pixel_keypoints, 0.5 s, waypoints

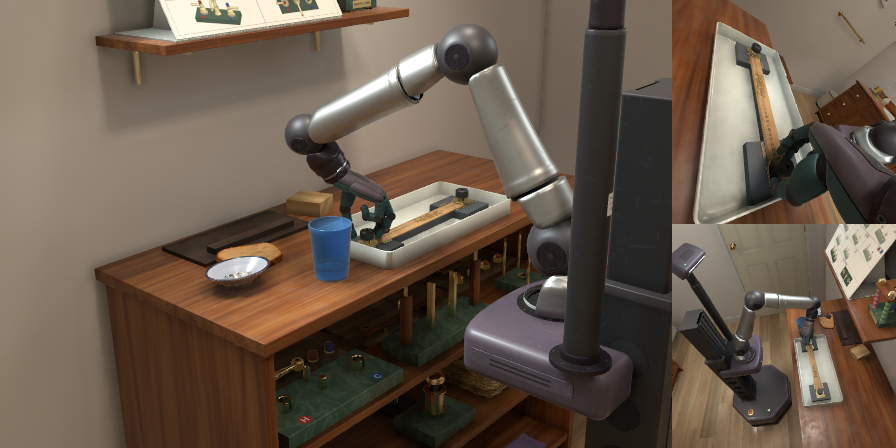R 58 14 1699, 3 94 34, 98 -9 15, 34, tips 15 23 124, 24 71 125, 6 72 125, -10 41 63, -22 40 58. Base. Camera 642, -3 -94 -34

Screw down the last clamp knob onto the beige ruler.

R528425495523513495536510494t500508500i500495500m500491500r500499504l501499501 B500500500
